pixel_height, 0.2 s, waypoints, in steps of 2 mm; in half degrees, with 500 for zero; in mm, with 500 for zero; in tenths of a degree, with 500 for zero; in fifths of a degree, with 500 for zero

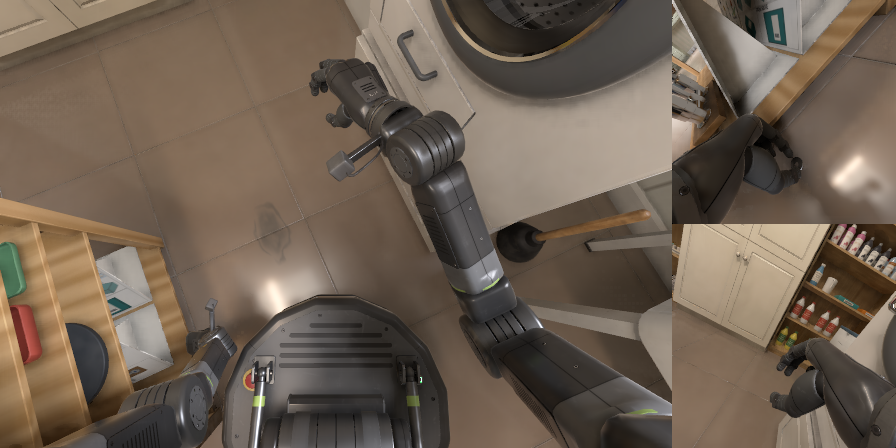R -16 465 297, -38 87 31, -36 -44 82, 33, tips 15 23 125, 24 70 126, 6 71 126, -10 40 66, -21 39 60. L -379 976 -156, 6 100 1, 98 -6 18, 11, tips 20 -22 125, 21 -52 124, 6 -44 74, -10 -40 67, -22 -39 60. Base. Head 0 50. Camera 993, 0 98 19, 100 0 0

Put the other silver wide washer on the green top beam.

R325102264500500500501t500499500m501500500r500500500l500501499 L212332006500500500501t500500500i500500500m500500499r500500500l500500499 B500499500 E501497
